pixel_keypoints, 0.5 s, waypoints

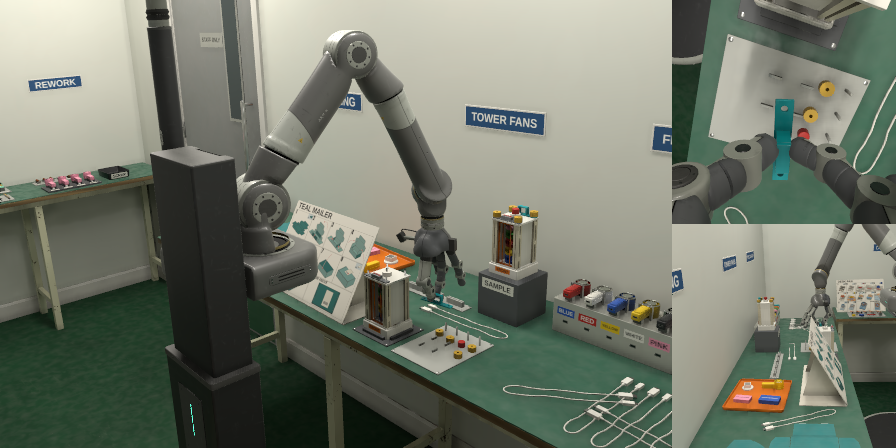R 257 174 1761, 7 95 29, 59 -27 76, 7, tips 0 -16 175, 30 98 175, 0 13 178, -30 99 175. Base. Camera 881, -4 -95 -31

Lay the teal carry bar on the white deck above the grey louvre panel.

R572485530573551530577548525t500510496i500497501m500485494r500496501 B500500500
